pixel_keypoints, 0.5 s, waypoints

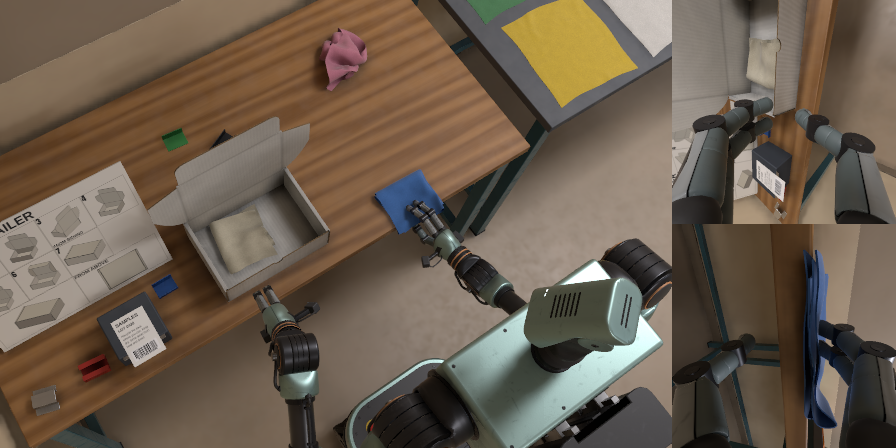R 198 -19 1857, -64 -63 43, -5 -53 -85, 61, tips 0 -39 145, 12 39 147, -12 39 147. L -141 169 1542, -30 -28 91, 40 83 38, 22, tips 0 20 145, 12 -19 146, -12 -19 146. Base. Camera 2476, 6 -37 -93

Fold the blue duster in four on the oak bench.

R613539498579504497580481500t500500500i500498499m500498500 L446653500438632501427604499t500501500i500500500m500500500 B500500500
